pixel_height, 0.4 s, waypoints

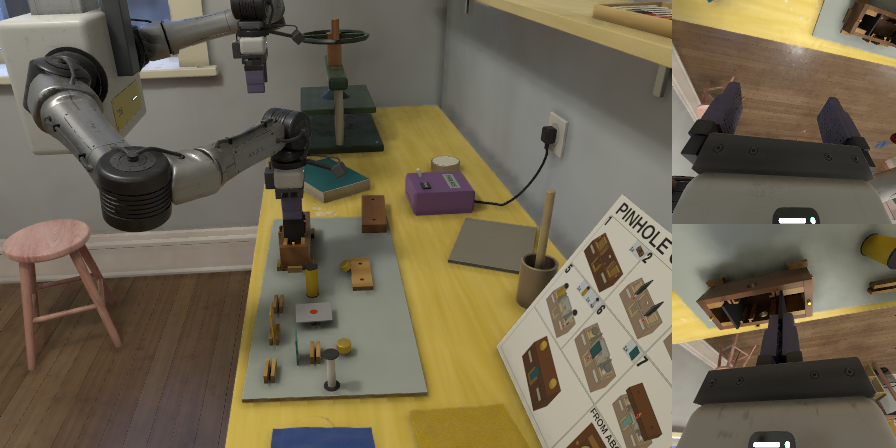R -102 485 1005, 0 100 0, 2 0 -100, 3. L -189 286 1283, 0 100 0, 6 0 -100, 94. Base. Camera 607, -1 46 89, 100 3 0

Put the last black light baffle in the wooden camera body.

R292221100500500500497 L257081322 B500500500
